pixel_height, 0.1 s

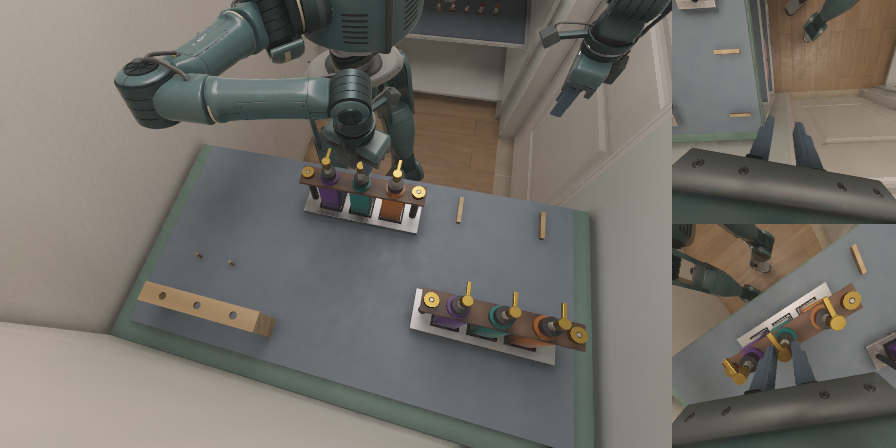R -1 574 376, 6 99 9, 83 1 -56, 21. L 393 538 472, 0 100 0, 51 0 86, 27. Base. Camera 783, -8 91 40, 100 9 0

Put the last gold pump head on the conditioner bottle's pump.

R360163215500500500507 L561103244 B500500500
